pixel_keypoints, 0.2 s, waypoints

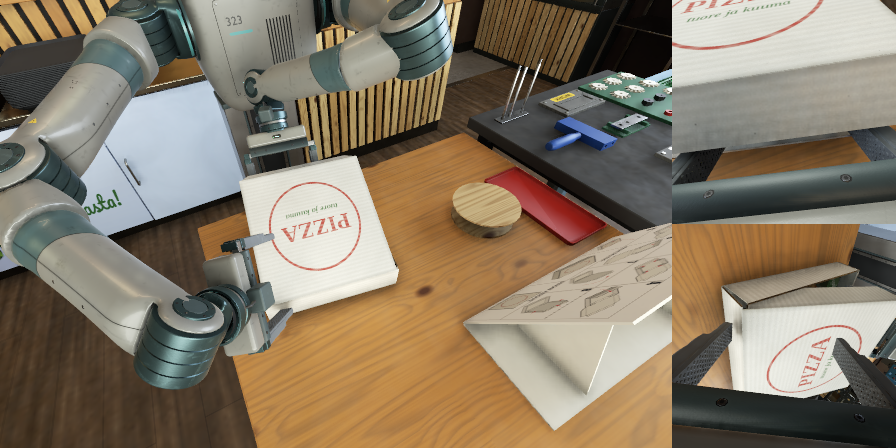R -108 93 575, 18 -9 98, -23 -97 -5, 128. L -103 -52 762, 21 95 23, -96 24 -15, 128. Base. Camera 571, -6 -69 -72

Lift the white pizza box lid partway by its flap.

R409607500 L445403508427489507488467506 B500500500
